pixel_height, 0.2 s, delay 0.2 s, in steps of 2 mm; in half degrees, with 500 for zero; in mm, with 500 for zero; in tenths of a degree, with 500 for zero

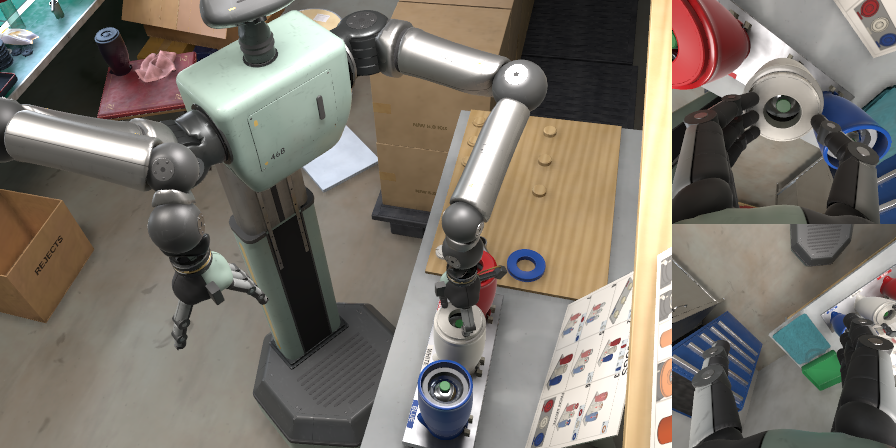R -313 933 607, -1 100 1, 78 0 62, 126, tips 0 -75 145, 23 74 147, 0 74 147, -23 74 147. L 110 1274 786, 0 100 0, 19 1 -98, 61, tips 0 41 145, 23 -36 146, 0 -37 147, -23 -36 146. Base. Camera 2300, -10 76 64, 99 12 0

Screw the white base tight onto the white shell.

R217313684500500500500i500500500m500500500r500500500 L459313513500403500493t500496501i500500501m500502501r500500501 B500500500
